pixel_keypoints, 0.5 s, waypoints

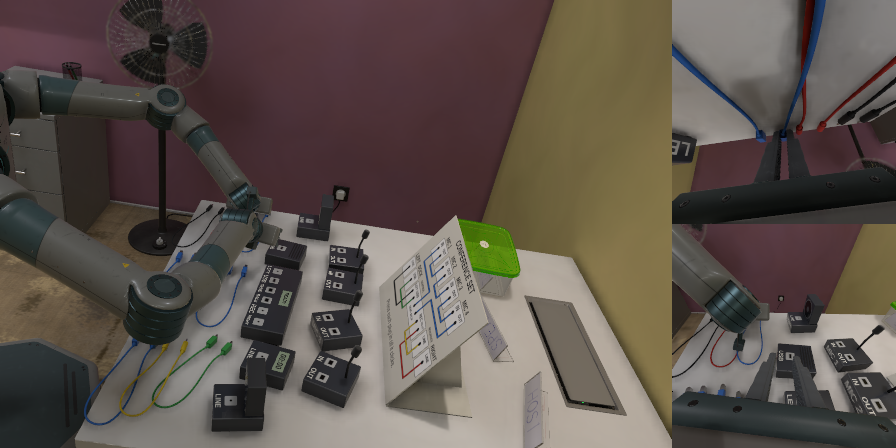R -181 30 1529, 14 11 98, 95 27 -16, 30. L -260 -49 1833, -4 8 100, -99 -15 -3, 11. Base. Camera 949, 15 -85 -51

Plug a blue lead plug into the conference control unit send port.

R415473575421479569436486568 L389427503402440502408443498 B500500500
